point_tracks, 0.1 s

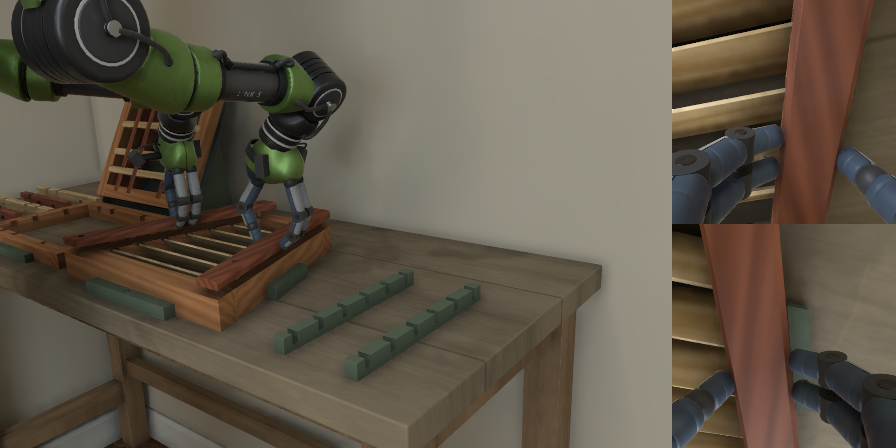R -84 19 1000, 6 96 27, 92 5 -39, 35, tips 0 -41 145, 12 11 146, -12 11 146. L -267 -12 1147, 5 97 25, -56 -18 81, 35, tips 0 43 145, 12 -9 146, -12 -9 146. Base. Camera 356, -5 -96 -27
0: (272.9, 158.1, 0.968)
1: (264.0, 234.7, 1.011)
2: (295.9, 236.7, 0.989)
3: (0.000, -0.041, 0.145)
4: (0.012, 0.011, 0.146)
5: (-0.012, 0.011, 0.146)
10: (175.1, 148.0, 1.117)
11: (177.0, 213.5, 1.169)
12: (188.5, 219.0, 1.125)
13: (0.000, 0.043, 0.145)
14: (0.012, -0.009, 0.146)
15: (-0.012, -0.009, 0.146)
base: (0.000, 0.000, 0.000)

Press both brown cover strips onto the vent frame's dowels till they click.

0: (273.3, 163.1, 0.970)
1: (268.6, 239.6, 1.010)
2: (291.8, 241.2, 0.994)
3: (0.000, -0.027, 0.143)
4: (0.012, 0.001, 0.142)
5: (-0.012, 0.001, 0.142)
10: (175.6, 152.4, 1.119)
11: (178.8, 218.2, 1.165)
12: (187.3, 222.4, 1.133)
13: (0.000, 0.029, 0.144)
14: (0.012, 0.003, 0.141)
15: (-0.012, 0.001, 0.142)
